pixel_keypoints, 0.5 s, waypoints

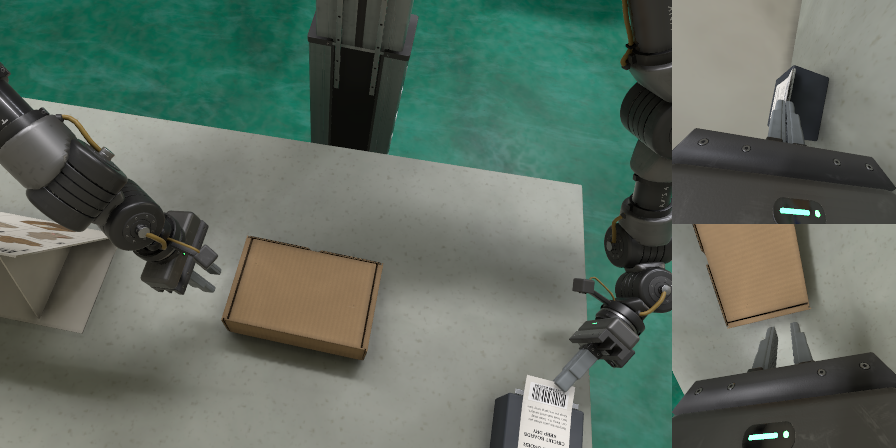R -201 85 843, 31 47 83, -22 88 -42, 20. L 359 250 841, -72 68 -14, 2 23 97, 0. Base. Camera 943, 3 -43 -90

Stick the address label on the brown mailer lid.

R330529500 L759626465705707463709707468 B500500500
